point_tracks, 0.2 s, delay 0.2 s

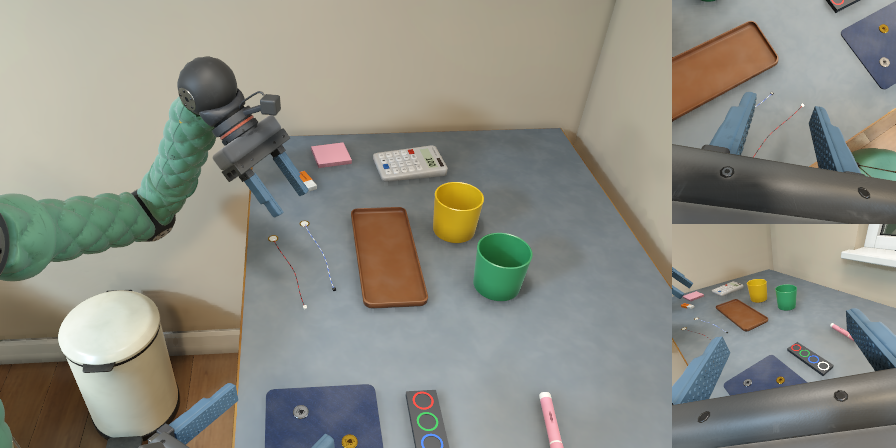R -60 184 564, 60 -40 69, 80 23 -56, 110. L -76 -41 965, 56 80 20, -61 57 -55, 51. Camera 759, 1 -77 -63
0: (166.6, 518.0, 0.481)
1: (221.0, 395.5, 0.600)
2: (325.3, 453.7, 0.528)
10: (241.3, 134.0, 0.941)
11: (271.5, 209.7, 0.945)
12: (301.0, 185.2, 0.985)

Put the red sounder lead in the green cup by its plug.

0: (164.6, 518.2, 0.480)
1: (219.4, 395.4, 0.599)
2: (323.7, 453.6, 0.527)
10: (261.5, 182.1, 0.953)
11: (271.8, 260.0, 0.974)
12: (305.5, 239.0, 1.010)
